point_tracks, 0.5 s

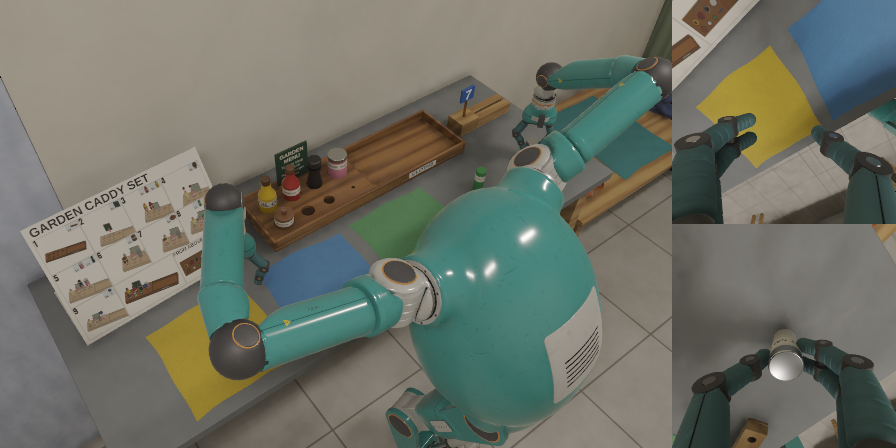R 558 -225 1812, 1 67 74, 99 10 -10, 26, tips 0 -21 144, 12 21 146, -12 21 146. L -204 116 1337, 0 66 75, 100 2 -2, 60, tips 0 39 146, 12 -38 146, -12 -38 147. Base. Camera 2074, 0 -67 -74
0: (539.3, 110.9, 1.723)
1: (521.6, 143.9, 1.814)
2: (537.8, 145.3, 1.810)
3: (0.000, -0.021, 0.144)
4: (0.012, 0.021, 0.146)
5: (-0.012, 0.021, 0.146)
10: (231.1, 241.4, 1.247)
11: (257.3, 278.1, 1.337)
12: (219.4, 277.3, 1.338)
13: (0.000, 0.039, 0.146)
14: (0.012, -0.038, 0.146)
15: (-0.012, -0.038, 0.147)
base: (0.000, 0.000, 0.000)

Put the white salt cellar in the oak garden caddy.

0: (540.3, 106.0, 1.712)
1: (525.1, 139.6, 1.802)
2: (536.0, 140.5, 1.799)
3: (0.000, -0.006, 0.139)
4: (0.012, 0.009, 0.142)
5: (-0.012, 0.009, 0.142)
10: (231.1, 241.4, 1.247)
11: (257.1, 278.1, 1.337)
12: (219.5, 277.3, 1.338)
13: (0.000, 0.040, 0.146)
14: (0.012, -0.039, 0.146)
